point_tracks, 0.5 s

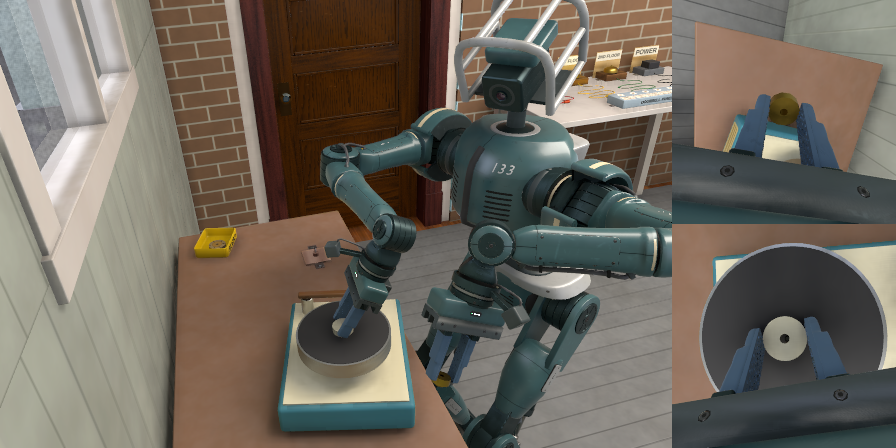R 13 187 985, -43 82 37, -16 -47 87, 39. L 162 222 778, -28 94 19, -92 -21 -32, 27. Base. Camera 818, -6 -87 -50
0: (370.4, 271.8, 0.941)
1: (344.3, 331.6, 0.960)
2: (339.2, 312.0, 1.011)
10: (469.4, 297.7, 0.756)
11: (429.5, 368.7, 0.771)
12: (456.1, 372.6, 0.786)
base: (0.000, 0.000, 0.000)

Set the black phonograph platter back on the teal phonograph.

0: (370.7, 277.0, 0.946)
1: (342.9, 329.6, 0.982)
2: (341.1, 322.8, 0.999)
10: (469.6, 297.5, 0.755)
11: (437.4, 369.7, 0.775)
12: (448.8, 371.3, 0.781)
